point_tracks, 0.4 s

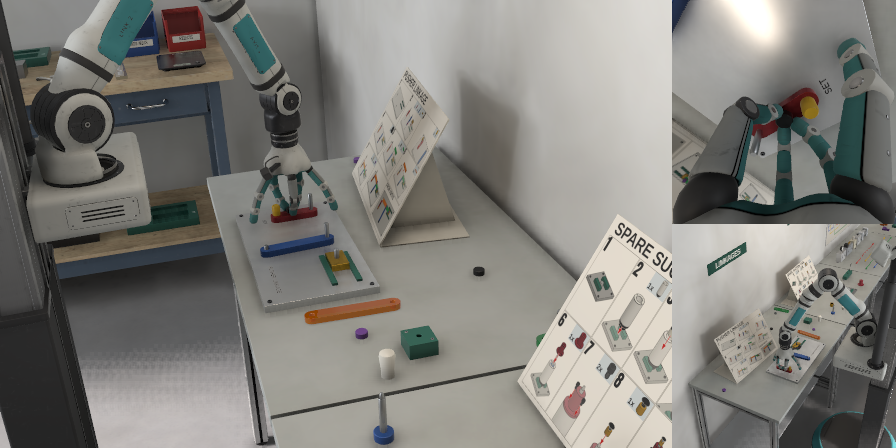R -99 -38 1894, 7 90 42, -23 -40 89, 15, tips 0 -16 145, 89 -29 145, 10 13 145, -9 12 145, -90 -29 145. Base. Camera 803, -7 -90 -42
0: (285.4, 155.3, 1.843)
1: (292.1, 208.9, 1.878)
2: (289.1, 202.9, 1.910)
3: (0.000, -0.016, 0.145)
4: (0.089, -0.029, 0.145)
5: (0.010, 0.013, 0.145)
6: (-0.009, 0.012, 0.145)
7: (-0.090, -0.029, 0.145)
base: (0.000, 0.000, 0.000)

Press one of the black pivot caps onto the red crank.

0: (285.3, 161.1, 1.847)
1: (291.2, 213.2, 1.888)
2: (289.5, 209.7, 1.906)
3: (0.000, 0.001, 0.135)
5: (0.000, 0.000, 0.137)
6: (-0.001, 0.000, 0.138)
7: (-0.089, -0.029, 0.146)
